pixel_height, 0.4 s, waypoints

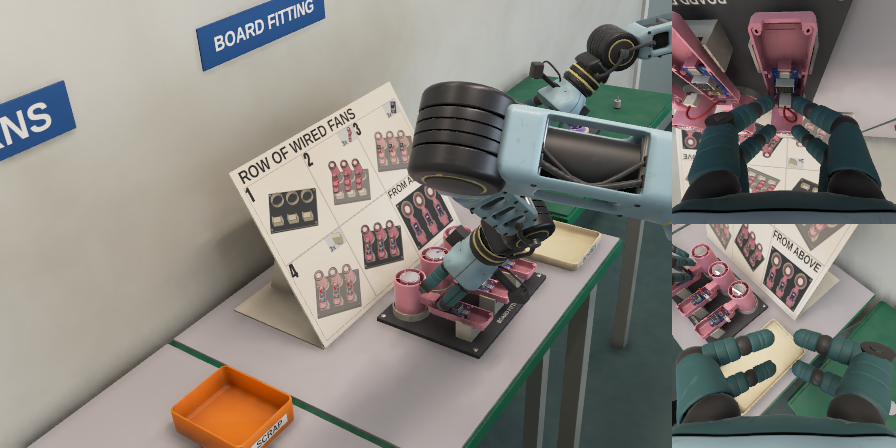R 278 585 1238, -70 71 -12, -17 -1 98, 16, tips 19 -16 109, 19 16 109, -19 16 109, -19 -16 109. L 107 685 961, -43 79 43, -64 7 -77, 15, tips 18 14 130, 19 -17 131, -19 -17 131, -19 17 131. Base. Camera 752, -4 50 86, 100 8 0

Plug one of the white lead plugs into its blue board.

R518145167500500500499t500500500i500500500m500500500r500500500 L449284081500499501508t501508502i500499501m500500500r500500500 B500500500
